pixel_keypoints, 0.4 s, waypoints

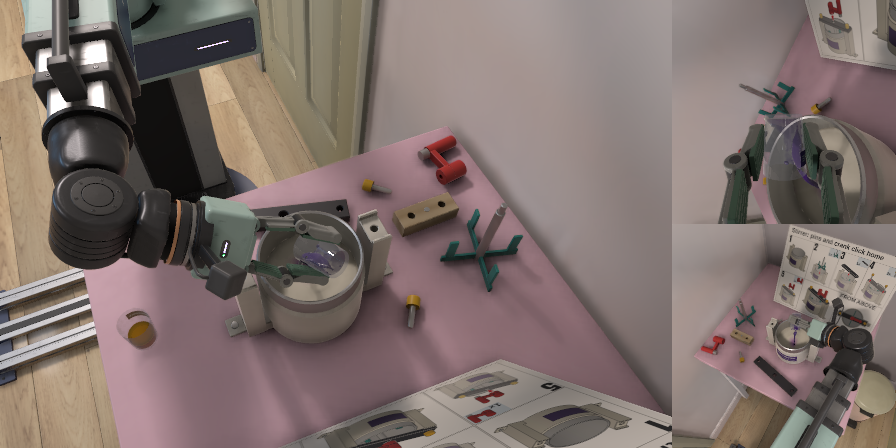R -18 34 572, 89 16 42, -28 93 24, 36. Camera 1479, 3 -55 -84

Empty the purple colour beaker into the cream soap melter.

R374519499484510520480578479
